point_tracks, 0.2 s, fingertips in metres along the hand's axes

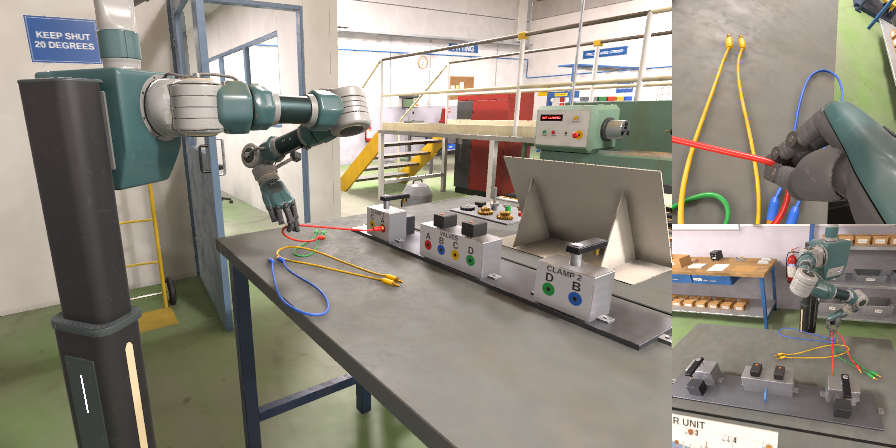R -120 11 1185, 21 91 36, 41 25 -88, 0, tips 21 43 125, 26 52 126, 6 41 122, -10 43 56, -22 42 51. Base. Camera 415, -2 -97 -26
0: (280.2, 185.7, 1.142)
1: (290.1, 226.0, 1.194)
2: (292.4, 227.8, 1.176)
3 thumb: (0.021, 0.043, 0.125)
4 index: (0.026, 0.052, 0.126)
5 middle: (0.006, 0.041, 0.122)
6 ring: (-0.010, 0.043, 0.056)
7 little: (-0.022, 0.042, 0.051)
base: (0.000, 0.000, 0.000)

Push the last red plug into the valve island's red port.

0: (277.5, 185.2, 1.139)
1: (287.3, 225.7, 1.190)
2: (289.7, 227.5, 1.173)
3 thumb: (0.017, 0.060, 0.117)
4 index: (0.021, 0.041, 0.122)
5 middle: (0.006, 0.039, 0.121)
6 ring: (-0.010, 0.044, 0.055)
7 little: (-0.021, 0.041, 0.051)
